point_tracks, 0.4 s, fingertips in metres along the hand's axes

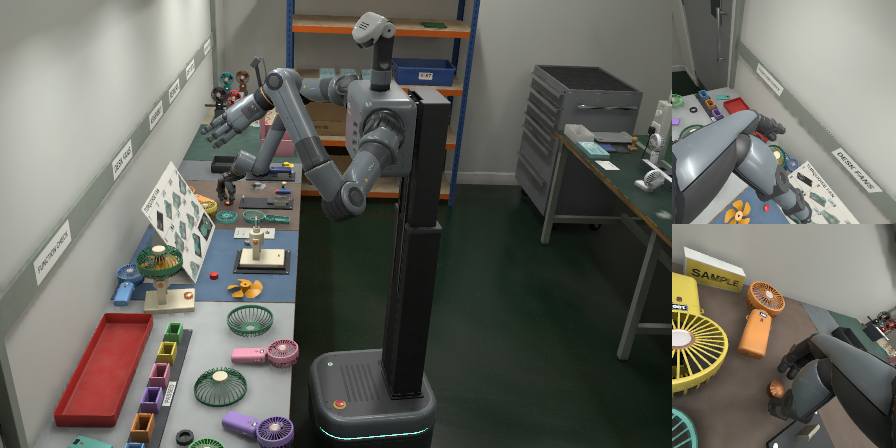R -447 -102 2658, -4 90 44, -68 -35 65, 39, tips 17 19 124, 26 75 125, 6 75 125, -13 40 67. L -310 -275 1758, -60 18 78, 53 -64 56, 96, tips 17 13 122, 29 -106 123, 6 -107 125, -18 -107 121. Base. Camera 1128, 4 -90 -44
0: (225.2, 170.9, 2.606)
1: (230.3, 200.5, 2.639)
2: (222.2, 195.8, 2.677)
3 thumb: (0.017, 0.019, 0.124)
4 index: (0.026, 0.075, 0.125)
5 middle: (0.006, 0.075, 0.125)
6 ring: (-0.013, 0.040, 0.067)
10: (242.3, 107.5, 1.664)
11: (233.9, 110.2, 1.790)
12: (207.1, 133.8, 1.725)
13 thumb: (0.017, 0.013, 0.122)
14 index: (0.029, -0.106, 0.123)
15 middle: (0.006, -0.107, 0.125)
16 ring: (-0.018, -0.107, 0.121)
base: (0.000, 0.000, 0.000)

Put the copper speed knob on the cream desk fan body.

0: (225.3, 172.1, 2.608)
1: (230.4, 201.7, 2.641)
2: (222.2, 197.0, 2.680)
4 index: (0.026, 0.074, 0.125)
5 middle: (0.006, 0.074, 0.125)
6 ring: (-0.013, 0.041, 0.067)
10: (242.6, 107.6, 1.664)
11: (234.2, 110.2, 1.790)
12: (207.3, 133.8, 1.725)
